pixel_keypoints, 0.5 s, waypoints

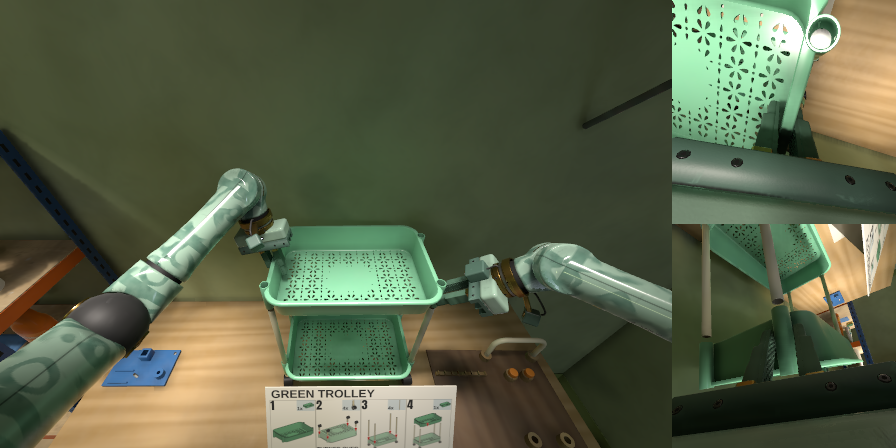R 226 152 547, -65 39 65, -40 56 -73, 23. L -136 108 605, 23 84 49, -97 19 13, 12. Base. Head 0 38. Camera 1688, 0 -79 -61

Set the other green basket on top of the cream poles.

R660591518602603500601614531 L425510513440572510448569512 B500500500
